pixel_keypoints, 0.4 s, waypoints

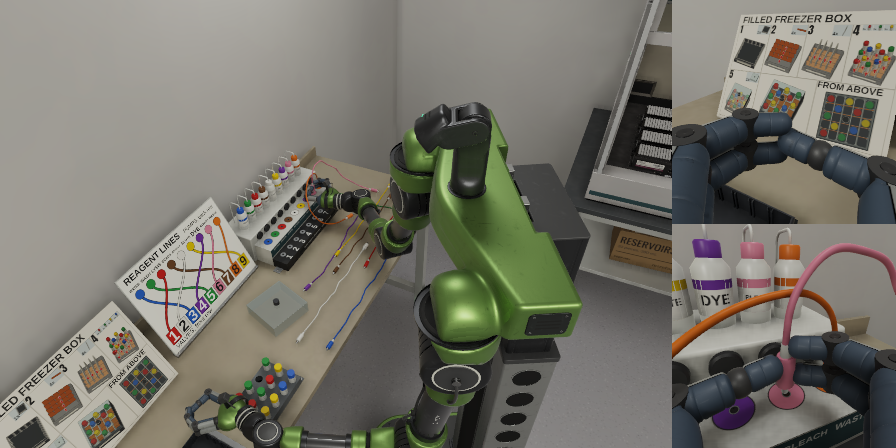R -96 -151 1988, -61 -48 63, 77 -54 34, 4, tips 0 -9 125, 12 11 131, -12 12 132. L -373 469 1274, -99 1 12, 9 -61 79, 0, tips 0 5 128, 12 -4 131, -12 -4 131. Base. Camera 2121, -7 -74 -67

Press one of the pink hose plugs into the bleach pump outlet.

R492464508472444508475442506t500511494i500487492m500485491 L397779500t500501500i500501500m500501500 B500500500
